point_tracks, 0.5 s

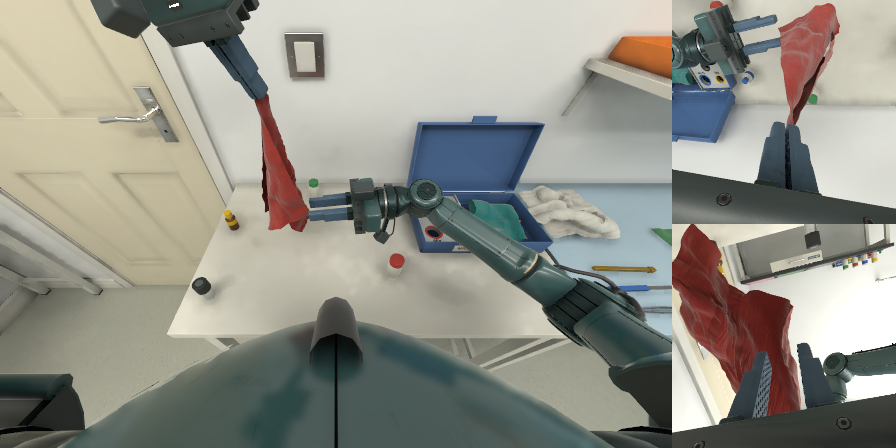R -41 -30 448, -100 9 4, 4 74 -67, 26. L -112 -190 315, 31 37 88, -90 -19 40, 2. Base. Head 0 48. Camera 493, 0 -67 -74
0: (375.1, 202.2, 0.444)
1: (314.5, 200.2, 0.464)
2: (314.1, 216.4, 0.433)
10: (172.9, -30.5, 0.209)
11: (248.5, 86.2, 0.319)
12: (260.2, 85.4, 0.310)
base: (0.000, 0.000, 0.000)
head: (0.000, 0.838)

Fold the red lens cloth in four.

0: (369.3, 202.8, 0.444)
1: (309.1, 200.7, 0.465)
2: (308.2, 216.9, 0.434)
10: (173.1, -30.1, 0.210)
11: (249.0, 86.3, 0.319)
12: (259.8, 85.6, 0.311)
head: (-0.002, 0.836)
